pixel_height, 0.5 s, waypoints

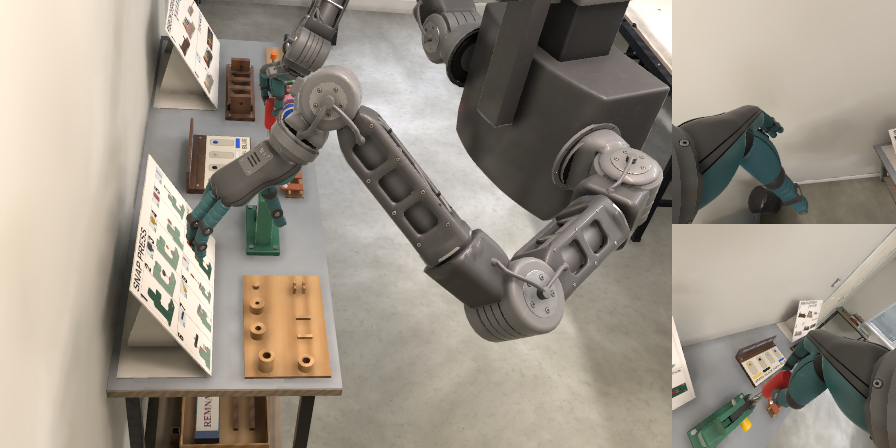R -35 950 1481, 0 100 0, -53 0 85, 14, tips 15 27 125, 15 67 126, 6 44 74, -10 41 66. L -49 677 754, 0 100 0, 90 0 43, 96, tips 15 12 123, 21 -106 124, 4 -106 125, -13 -107 122. Base. Camera 1319, 8 65 75, 99 -12 0

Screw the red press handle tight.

R270105370500521500486t502519494i503482494m500500497r500500497 L237227642 B500500500
